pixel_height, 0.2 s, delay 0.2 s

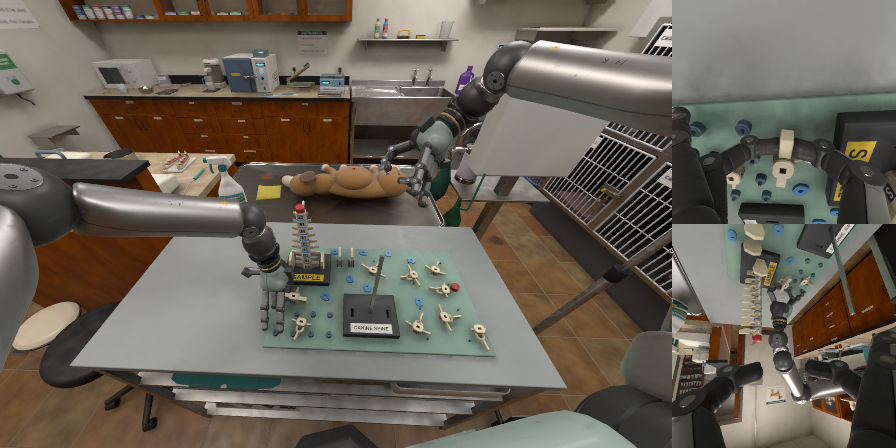R 129 265 458, -72 64 -28, 36 0 -93, 40, tips 0 -30 129, 23 96 135, 0 28 130, -23 96 135. L -147 615 350, 15 98 -9, 21 6 98, 7, tips 0 15 128, 23 -96 134, 0 -10 129, -23 -96 134. Base. Camera 636, 0 67 74, 100 0 0

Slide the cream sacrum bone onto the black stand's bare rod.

R391176370500500500501t500500500i500504496m500500501r500504496 L286297022500500500493t500494498i500509506m500509496r500509506 B500500500
